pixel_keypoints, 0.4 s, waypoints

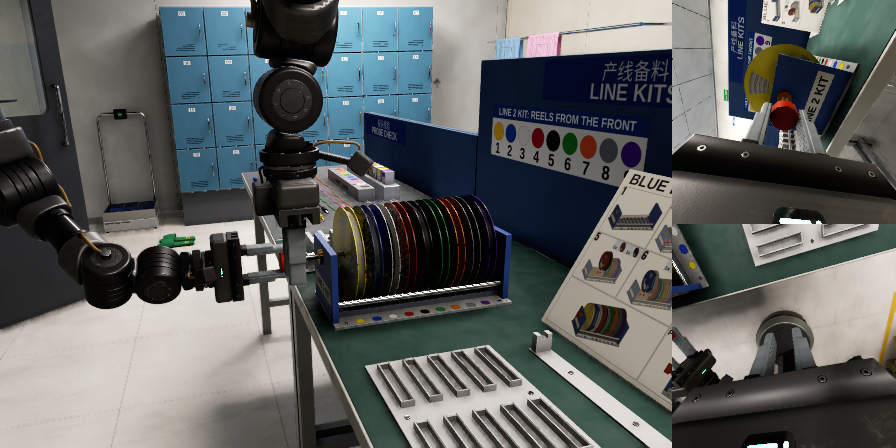R -51 58 650, 2 96 28, 24 27 -93, 24. L -92 64 910, 97 -10 23, 3 96 28, 35. Base. Camera 413, -3 -96 -28

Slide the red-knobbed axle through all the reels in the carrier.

R453426499455558500461577500 L394562510464570507462531509 B499500500
